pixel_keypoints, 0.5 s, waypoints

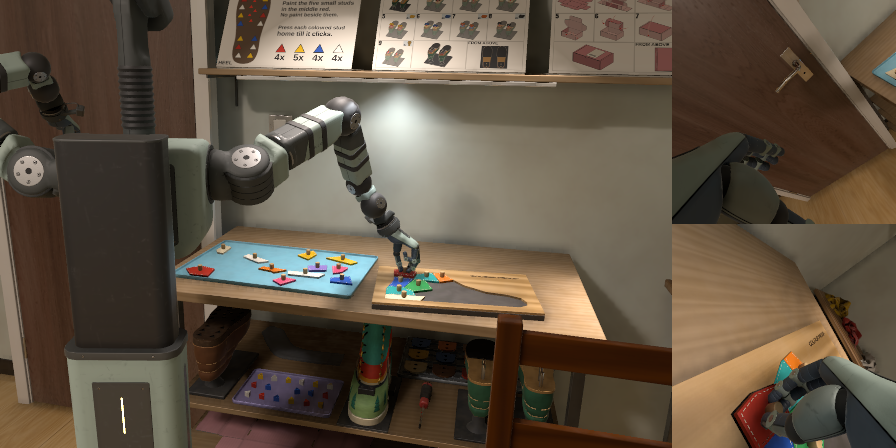R 189 121 1631, -4 98 21, 100 2 8, 7, tips 13 30 105, 20 50 105, 5 49 106, -9 34 53. L -701 -185 1577, -2 97 26, 2 26 -96, 81, tips 13 10 103, 18 -89 104, 3 -89 105, -11 -90 102. Base. Camera 1364, 2 -96 -26

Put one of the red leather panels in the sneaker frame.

R570504501563568501570568501t500504499i499499500m500497499r500500500 L233327500 B500500500
